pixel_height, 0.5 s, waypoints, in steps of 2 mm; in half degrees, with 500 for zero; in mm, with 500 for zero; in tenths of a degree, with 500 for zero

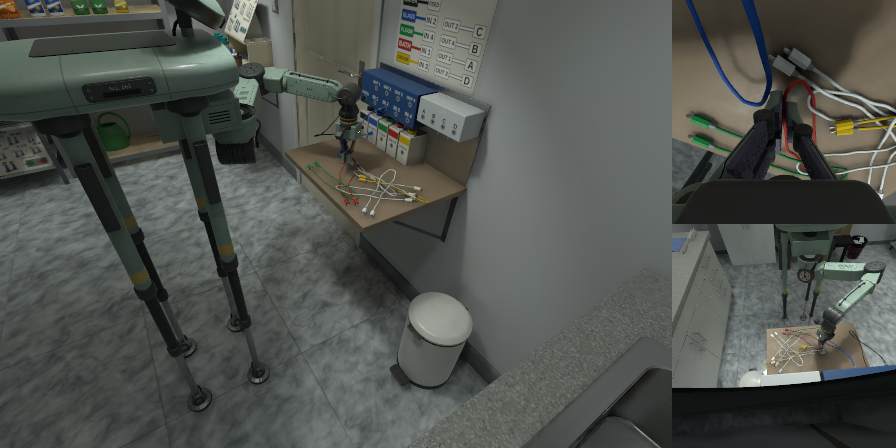R 61 645 1198, 2 100 1, 88 -1 -48, 3. Base. Camera 1495, 2 63 78, 100 -2 0

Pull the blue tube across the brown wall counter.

R347120514505485487497 B500500500
